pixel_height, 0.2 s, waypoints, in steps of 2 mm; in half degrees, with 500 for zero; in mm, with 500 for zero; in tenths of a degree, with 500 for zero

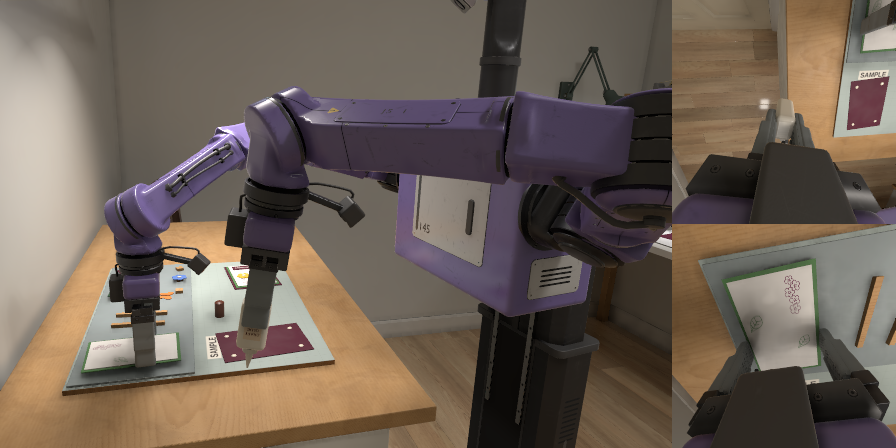R -287 394 736, 0 100 0, -31 0 95, 92. L -83 246 544, -15 99 5, -6 -6 100, 23. Base. Camera 1268, 1 25 97, 100 -4 0

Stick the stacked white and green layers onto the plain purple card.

R145341437500500500497 L256309511500500500477 B500500500
